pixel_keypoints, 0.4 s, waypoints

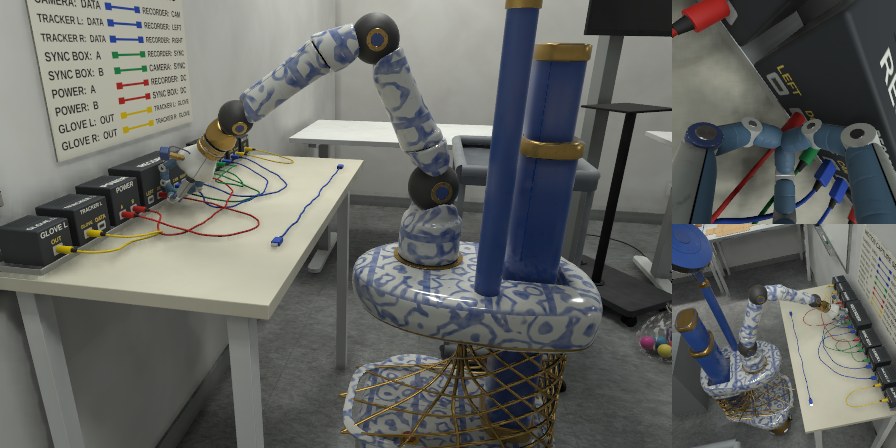R -380 -66 1115, -68 62 39, -14 -64 76, 1, tips 0 -10 133, 5 3 130, -8 6 134. Base. Camera 1156, 1 -94 -35

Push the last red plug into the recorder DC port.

R364404500334458502335453498t500509495i495497496m512493491 B500500500
